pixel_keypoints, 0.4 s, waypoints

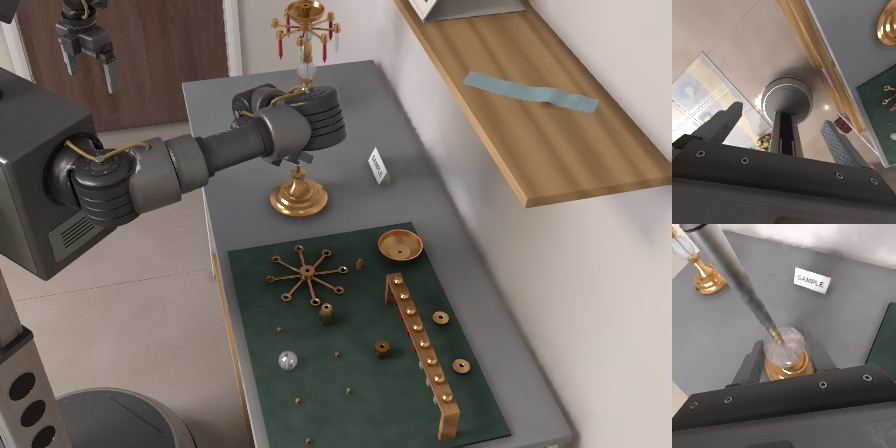R -89 -164 1904, 41 13 90, 81 40 -43, 53. L -515 -310 1732, -1 74 68, 82 39 -41, 110. Base. Camera 1312, 1 -74 -68

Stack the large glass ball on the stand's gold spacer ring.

R436392510451400509471415511 L247204500 B500500500
